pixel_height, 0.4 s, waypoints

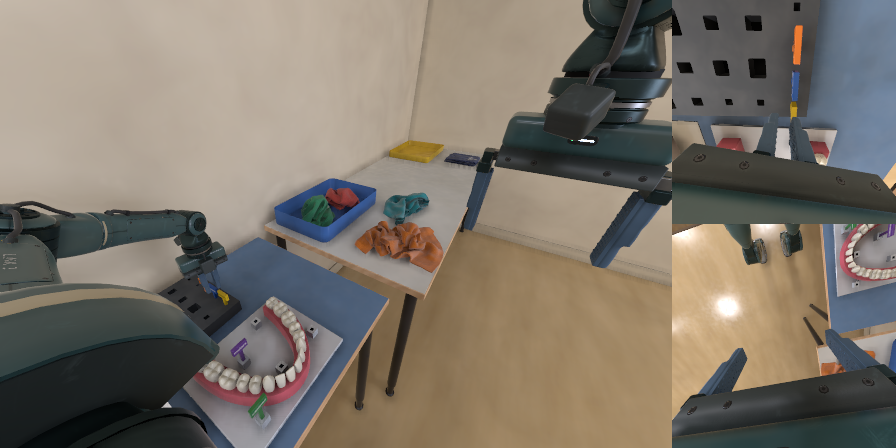R 219 153 230, 0 100 0, -82 0 58, 110. L -357 522 512, 3 100 -3, 71 0 71, 17. Base. Camera 647, 0 52 85, 100 0 0

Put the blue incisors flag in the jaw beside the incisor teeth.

R529233493 L207277125503475504500
